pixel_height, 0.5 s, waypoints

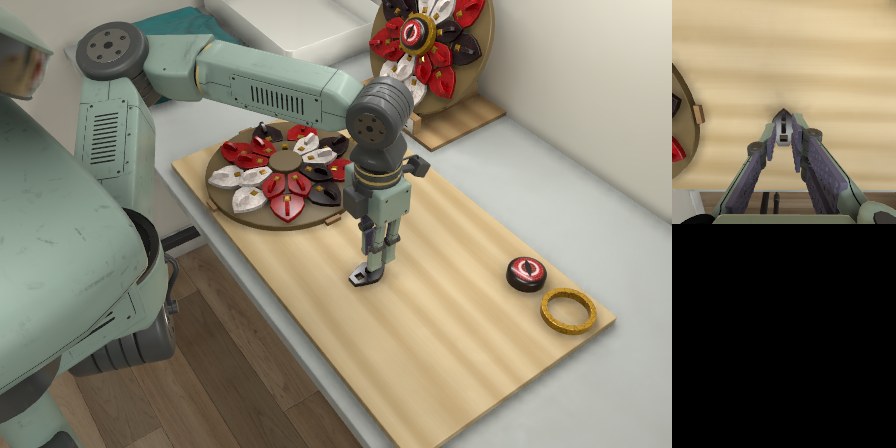R 47 721 670, 0 100 0, 57 0 -82, 19. Base. Camera 787, -1 71 71, 100 2 0

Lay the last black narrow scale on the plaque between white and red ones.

R373257048500500500500 B500500500
